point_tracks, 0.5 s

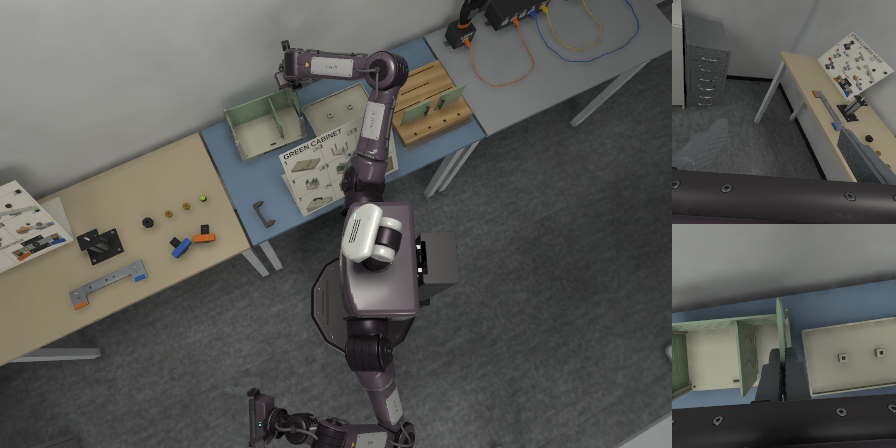R -157 -491 1530, -16 -7 99, 92 -37 12, 3. L -271 488 1132, -91 0 42, -3 -100 -6, 110. Base. Camera 2406, 2 -27 -96
0: (292.1, 73.4, 1.412)
1: (286.9, 83.6, 1.529)
2: (293.1, 81.4, 1.532)
10: (269.4, 420.4, 1.082)
11: (229.1, 387.0, 1.129)
12: (231.1, 436.0, 1.136)
base: (0.000, 0.000, 0.000)

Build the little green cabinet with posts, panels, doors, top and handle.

0: (293.6, 84.2, 1.470)
1: (288.9, 93.1, 1.587)
2: (294.1, 91.2, 1.589)
10: (269.4, 420.3, 1.082)
11: (229.1, 387.0, 1.129)
12: (231.1, 435.9, 1.136)
